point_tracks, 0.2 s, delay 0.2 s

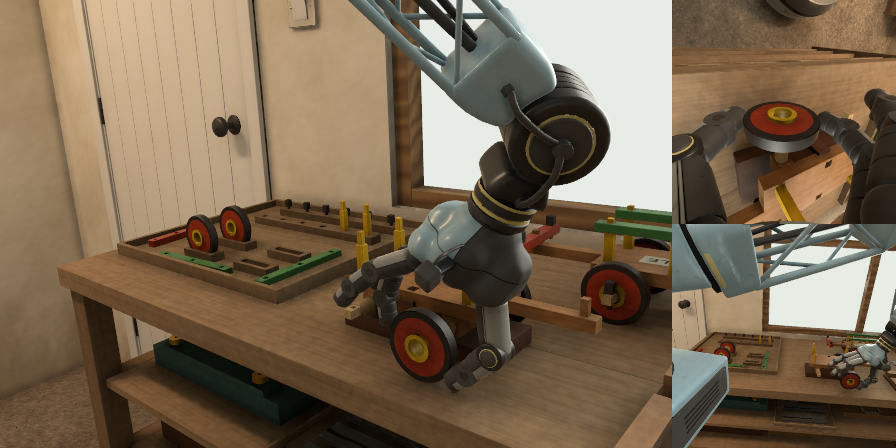R 95 127 685, -31 77 56, -67 -60 45, 77, tips 0 -54 176, 30 94 176, 0 47 178, -30 95 176. Camera 1181, -6 -96 -26
0: (468.6, 258.1, 0.618)
1: (454.6, 369.4, 0.664)
2: (390.2, 309.3, 0.707)
3: (0.000, -0.054, 0.176)
4: (0.030, 0.094, 0.176)
5: (0.000, 0.047, 0.178)
6: (-0.030, 0.095, 0.176)

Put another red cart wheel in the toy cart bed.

0: (468.1, 257.6, 0.621)
1: (449.3, 363.7, 0.670)
2: (394.9, 313.1, 0.707)
3: (0.000, -0.034, 0.174)
5: (0.000, 0.018, 0.172)
